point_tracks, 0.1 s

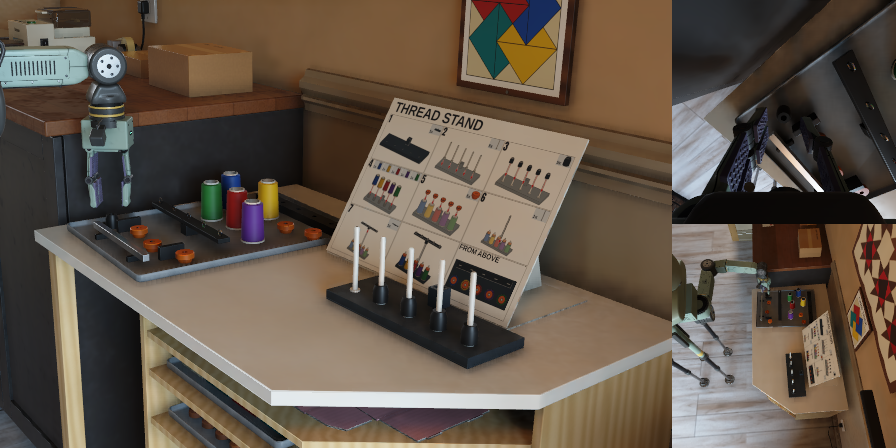R -421 -54 1713, -2 95 30, 100 3 0, 42. Base. Camera 538, 2 -95 -30
0: (106.9, 131.4, 1.677)
1: (93.6, 194.0, 1.714)
2: (126.7, 194.8, 1.713)
base: (0.000, 0.000, 0.000)

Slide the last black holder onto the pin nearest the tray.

0: (107.0, 134.6, 1.679)
1: (95.3, 197.2, 1.714)
2: (125.3, 197.7, 1.716)
